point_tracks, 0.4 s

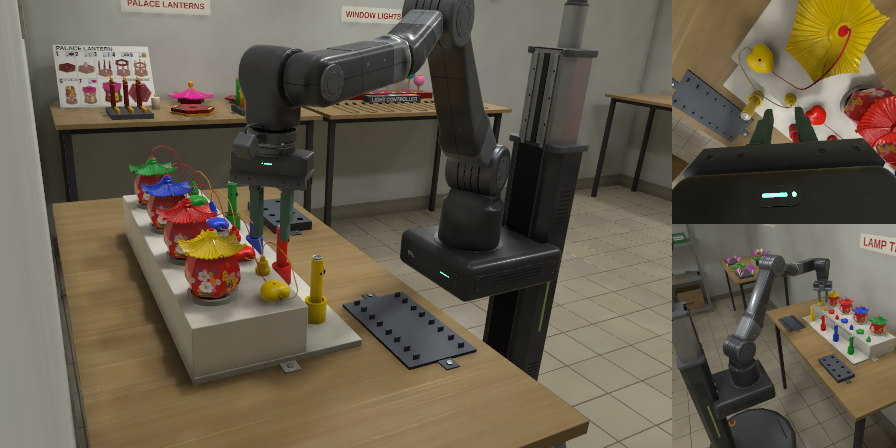R -95 9 851, -5 94 34, -97 -12 19, 30. Base. Camera 460, 5 -94 -34
0: (271.7, 149.6, 0.811)
1: (286.8, 231.6, 0.847)
2: (254.2, 227.3, 0.856)
base: (0.000, 0.000, 0.000)

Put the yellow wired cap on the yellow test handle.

0: (262.4, 157.9, 0.815)
1: (278.7, 238.0, 0.855)
2: (245.0, 235.8, 0.857)
